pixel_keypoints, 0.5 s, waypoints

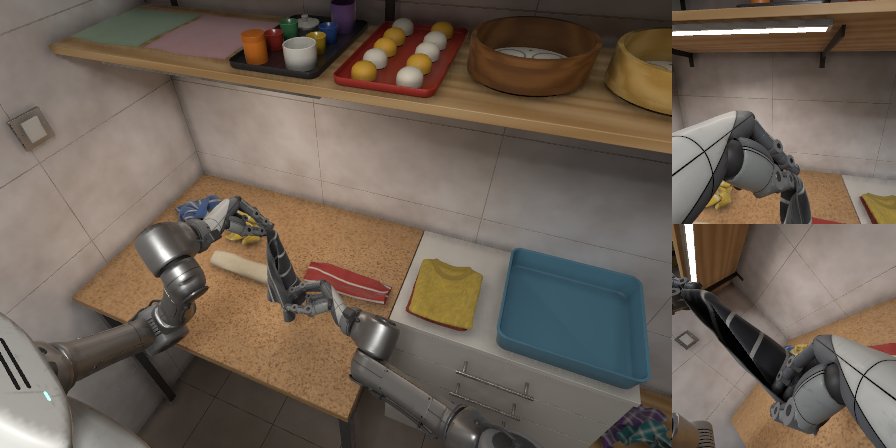R -108 185 981, -97 16 19, 2 -69 72, 9, tips 16 37 134, 26 63 135, 7 63 135, -11 44 72. L -156 8 896, 68 33 66, 4 88 -48, 0, tips 17 -42 136, 27 -53 135, 7 -51 136, -11 -46 61. Base. Camera 1806, -5 -72 -69

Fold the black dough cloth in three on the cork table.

R502603502453617505455607498t501506500i500491500m500490500r500500500 L381475500t502487496i497507498m499505498r500500499 B500500500
